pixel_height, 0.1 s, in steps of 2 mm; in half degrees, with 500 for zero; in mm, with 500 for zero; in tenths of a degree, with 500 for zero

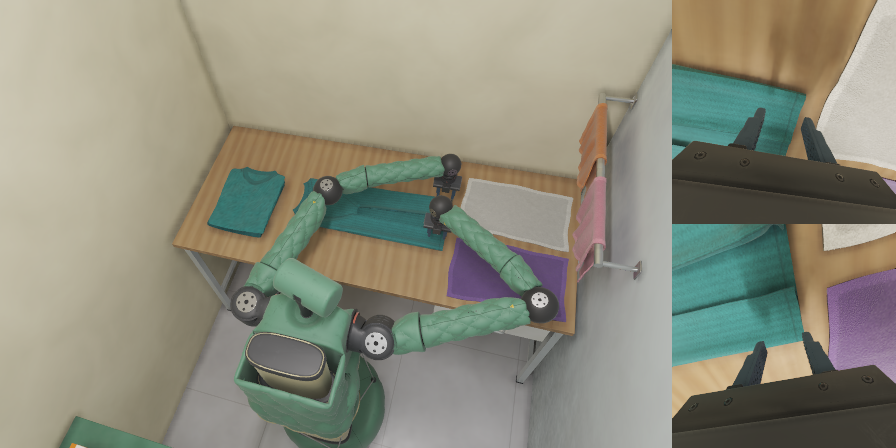R 247 1801 1068, 0 100 1, 96 0 -28, 50. L 305 1801 1267, 0 100 0, 96 0 -28, 51. Base. Camera 2698, -8 84 54, 100 10 0

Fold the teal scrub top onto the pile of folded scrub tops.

R436235446 L444195445 B500500500
